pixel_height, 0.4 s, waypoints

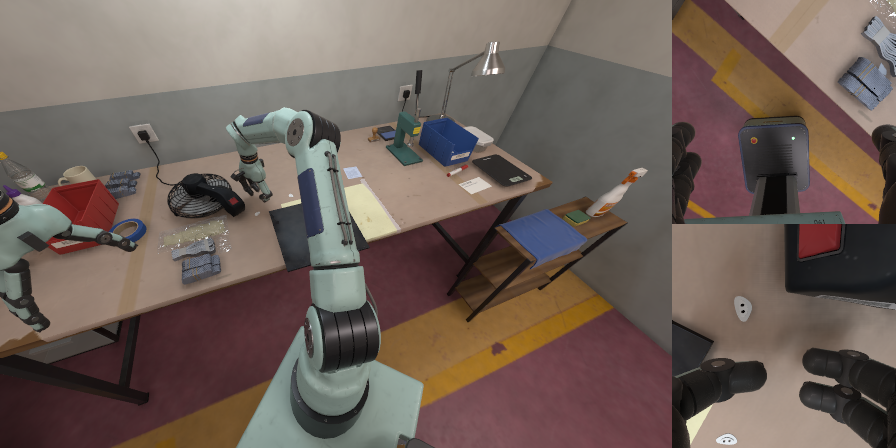R -315 661 760, -7 100 6, -76 -9 65, 27, tips 0 -25 159, 15 24 160, -15 24 160. L -503 437 253, 0 100 0, 41 0 91, 152, tips 0 92 177, 15 -91 178, -15 -91 178. Camera 704, 0 74 67, 100 0 0

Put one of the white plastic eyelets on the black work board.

R257196046500508500499t500500500i500500500m500500500 L084277267
